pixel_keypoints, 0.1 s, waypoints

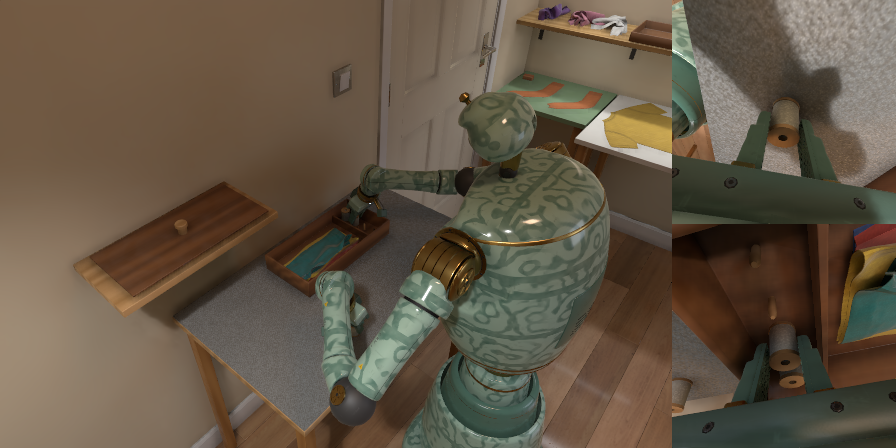R 66 -24 1715, -26 56 79, -67 49 -56, 29. L 49 273 1362, 25 59 77, -74 -40 54, 29. Base. Camera 1106, -3 -78 -63

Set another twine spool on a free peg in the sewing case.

R529457501524482502513495499 L506618500511643498523655502 B500500500
